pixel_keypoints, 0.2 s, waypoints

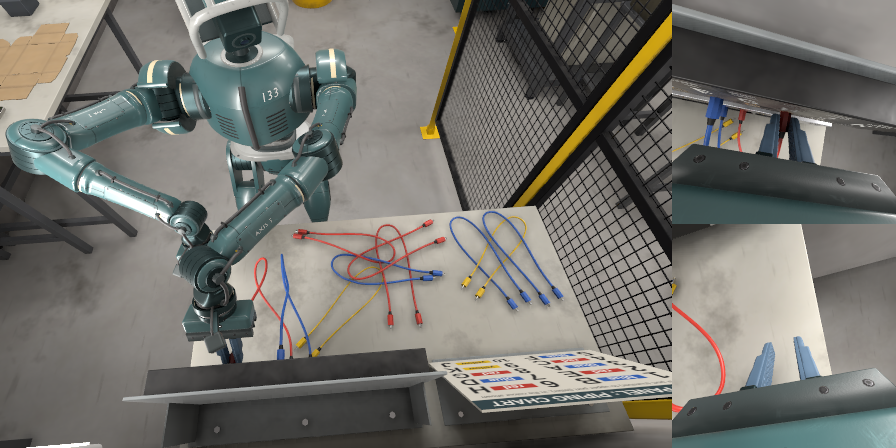R -307 146 852, 5 76 65, -100 7 -1, 28. L -196 251 627, 5 86 50, -100 7 -2, 14. Base. Camera 887, -2 -49 -87

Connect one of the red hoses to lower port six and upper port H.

R366534500390582500371584500 L382626500384696501409693502 B499500500
